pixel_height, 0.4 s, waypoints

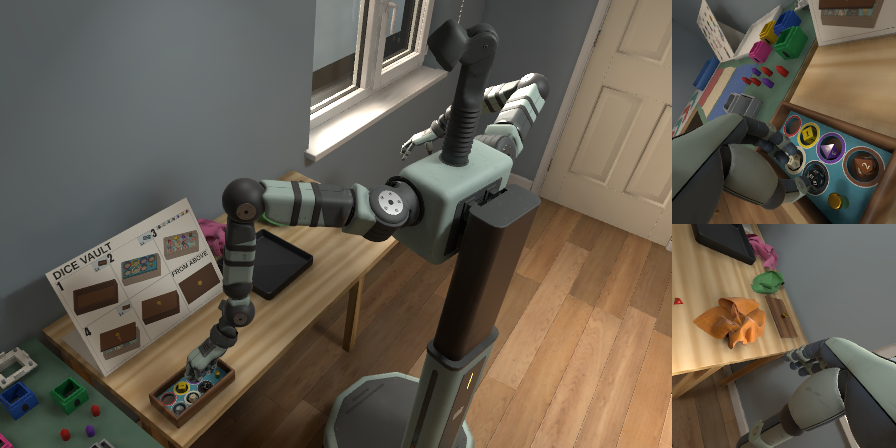R 361 982 1643, -2 100 -1, -100 -2 8, 81, tips 13 -10 103, 18 89 104, 3 90 105, -11 90 102. L -237 1129 820, 0 100 0, 82 0 57, 24, tips 13 -21 104, 20 -57 105, 5 -57 105, -8 -34 55. Base. Camera 1194, 5 62 79, 100 -8 0

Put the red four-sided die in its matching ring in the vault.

R412181118500500500500 L202371069499499500501t500500500i500500500m500499500r500500500 B500500500
